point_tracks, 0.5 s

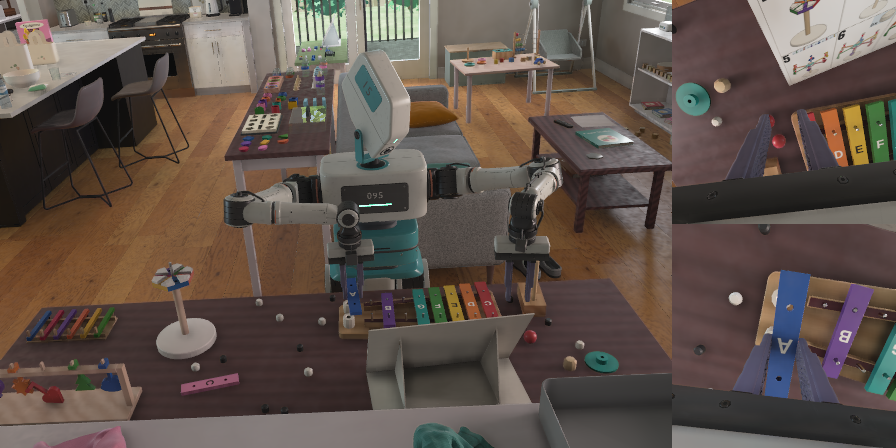R 49 204 1748, 6 89 45, 100 -9 4, 32. L 474 186 1557, 7 89 44, -98 -1 18, 37. Base. Camera 1830, -7 -89 -45
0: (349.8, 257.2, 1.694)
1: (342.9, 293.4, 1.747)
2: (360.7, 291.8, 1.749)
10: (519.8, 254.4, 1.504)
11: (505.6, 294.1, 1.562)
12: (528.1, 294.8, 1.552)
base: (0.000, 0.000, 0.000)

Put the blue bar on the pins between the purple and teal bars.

0: (391.3, 253.3, 1.700)
1: (389.0, 289.0, 1.754)
2: (395.8, 288.5, 1.754)
10: (519.8, 254.4, 1.504)
11: (505.5, 294.1, 1.562)
12: (528.0, 294.8, 1.552)
